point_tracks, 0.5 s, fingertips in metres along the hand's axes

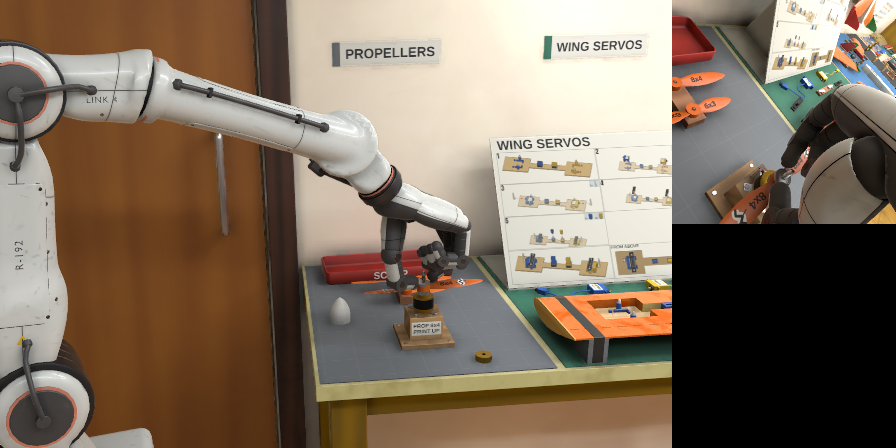R 139 98 1125, 9 94 32, 86 -24 45, 8, tips 25 45 155, 25 88 157, 8 61 105, -14 57 94, -30 56 84. Camera 517, -3 -96 -29
0: (419.2, 213.1, 1.087)
1: (416.4, 288.1, 1.119)
2: (430.7, 283.1, 1.132)
3 thumb: (0.025, 0.045, 0.155)
4 index: (0.025, 0.088, 0.157)
5 middle: (0.008, 0.061, 0.105)
6 ring: (-0.014, 0.057, 0.094)
7 little: (-0.030, 0.056, 0.084)

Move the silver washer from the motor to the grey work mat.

0: (419.5, 213.0, 1.087)
1: (418.8, 287.4, 1.120)
2: (429.1, 283.8, 1.129)
3 thumb: (0.024, 0.049, 0.155)
4 index: (0.025, 0.082, 0.157)
7 little: (-0.030, 0.055, 0.084)
